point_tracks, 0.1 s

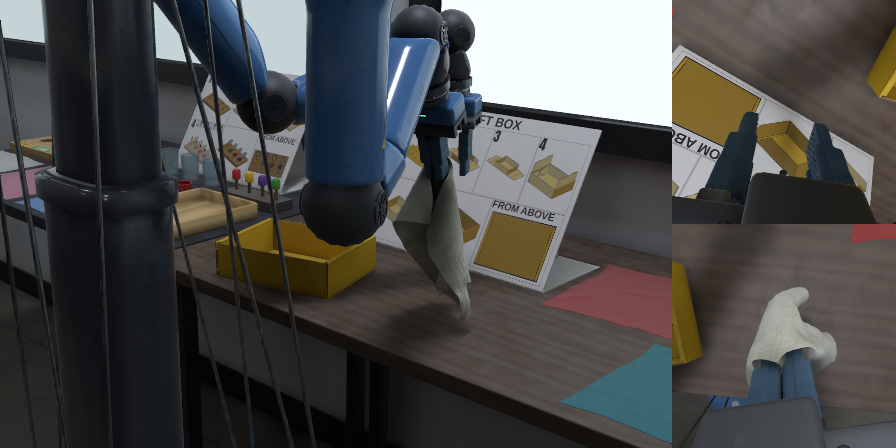R 152 -84 1346, 17 79 58, 88 15 -46, 6. L 193 -99 1515, 3 93 36, -92 -11 38, 40. Base. Camera 553, 1 -96 -29
0: (426.3, 98.0, 1.276)
1: (427.5, 166.6, 1.352)
2: (443.3, 168.5, 1.340)
10: (449.6, 95.2, 1.472)
11: (431.5, 163.2, 1.526)
12: (465.9, 166.3, 1.503)
base: (0.000, 0.000, 0.000)

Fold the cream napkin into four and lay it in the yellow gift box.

0: (426.6, 98.0, 1.277)
1: (429.3, 166.9, 1.351)
2: (441.7, 168.5, 1.342)
10: (449.7, 95.4, 1.472)
11: (431.6, 163.3, 1.526)
12: (466.0, 166.5, 1.503)
